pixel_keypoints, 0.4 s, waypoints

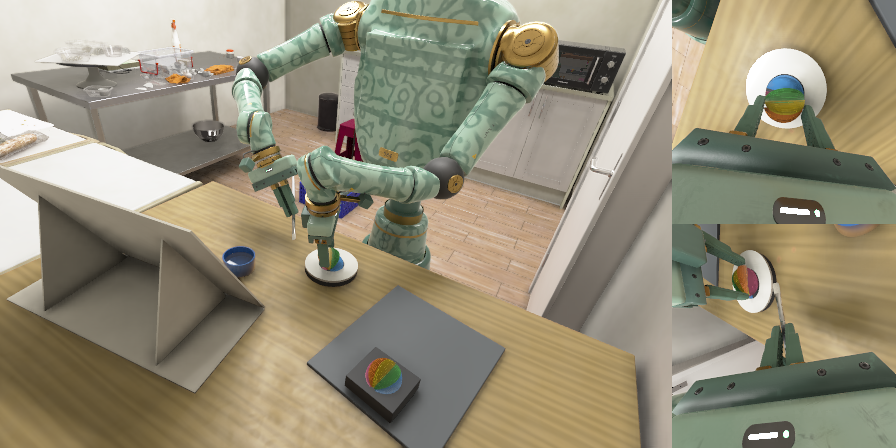R -108 -32 908, 38 91 15, -90 33 28, 6. L -20 62 836, 4 77 63, -16 63 -76, 52. Base. Camera 554, 7 -84 -54

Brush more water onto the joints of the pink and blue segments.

R413404413433479453425480447 L488475501487555503493525497 B500500500
